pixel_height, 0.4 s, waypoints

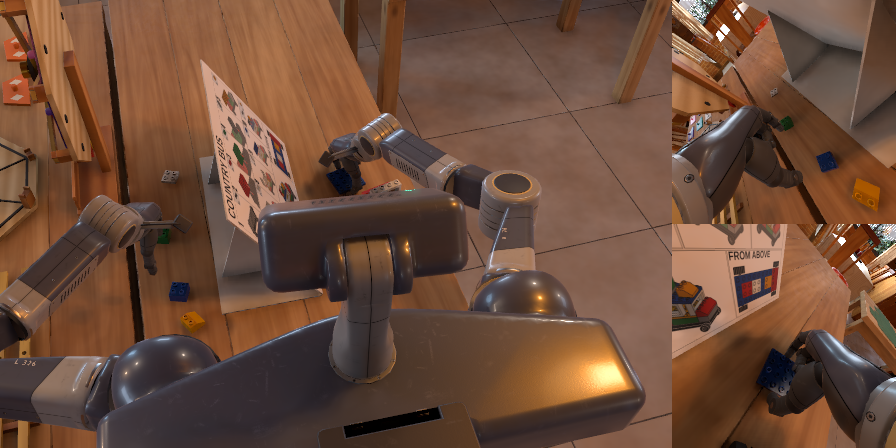R 17 1119 1063, 1 100 0, -46 1 89, 41, tips 15 6 121, 16 80 114, 6 44 74, -10 40 66, -22 39 59. L -329 1018 790, 0 100 0, 3 0 -100, 48, tips 15 -3 124, 15 -90 125, 6 -43 74, -10 -40 66, -21 -39 59. Base. Camera 1129, 0 77 64, 100 0 0

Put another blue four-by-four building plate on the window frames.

R344178005501500500477t500507495i501495494m500500499r500500498l500500499 L155247112500500500501t500500500i500500500m500500499r500500500l501500499 B500500500
